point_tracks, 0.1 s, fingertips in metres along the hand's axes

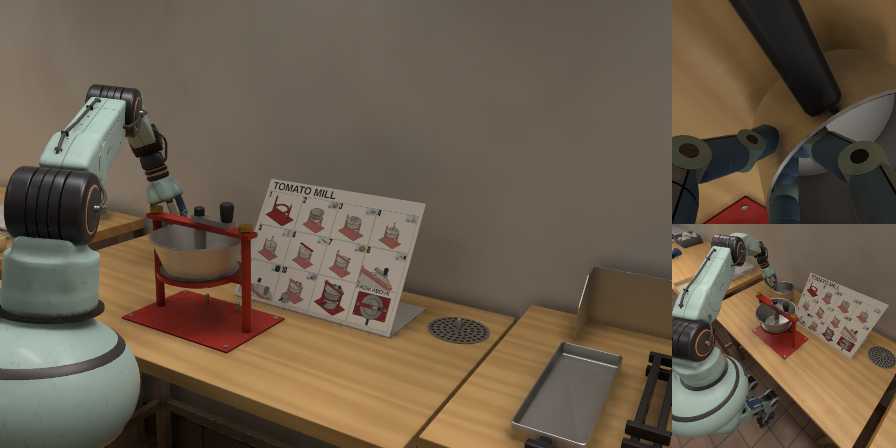R -421 19 1779, 28 93 24, 96 -25 -15, 0, tips 0 -11 145, 5 2 145, -4 3 145. Base. Camera 616, 3 -96 -27
0: (161.8, 187.7, 1.750)
1: (173.7, 231.1, 1.781)
2: (180.6, 229.2, 1.778)
3 thumb: (0.000, -0.011, 0.145)
4 index: (0.005, 0.002, 0.145)
5 middle: (-0.004, 0.003, 0.145)
base: (0.000, 0.000, 0.000)

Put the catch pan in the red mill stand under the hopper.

0: (159.9, 187.0, 1.747)
1: (165.9, 232.1, 1.782)
2: (185.8, 226.6, 1.773)
3 thumb: (0.000, 0.016, 0.126)
4 index: (-0.028, -0.015, 0.113)
5 middle: (0.029, -0.015, 0.112)
base: (-0.032, 0.016, -0.002)
